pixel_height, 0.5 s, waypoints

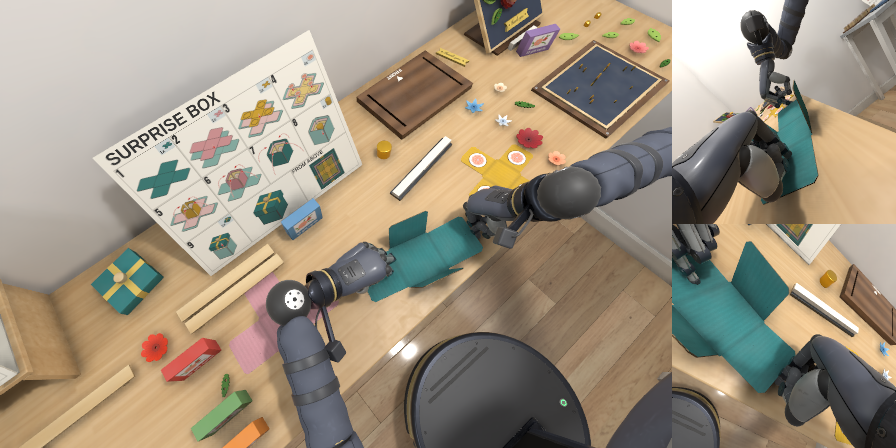R 253 633 256, 15 97 -21, -61 25 75, 0, tips 21 44 80, 17 47 124, 6 44 75, -10 40 66, -22 39 59. L 61 644 180, 44 86 25, -76 51 -42, 0, tips 21 -45 81, 16 -52 126, 6 -43 75, -10 -40 66, -23 -39 60. Base. Camera 653, -6 91 41, 100 6 0

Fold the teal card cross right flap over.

R471231058504501513500t500500500i499502501m500500500r500500500l500500500 L385273002499500500500t500500500i500502499m500500500r500500500l500501500 B500500500
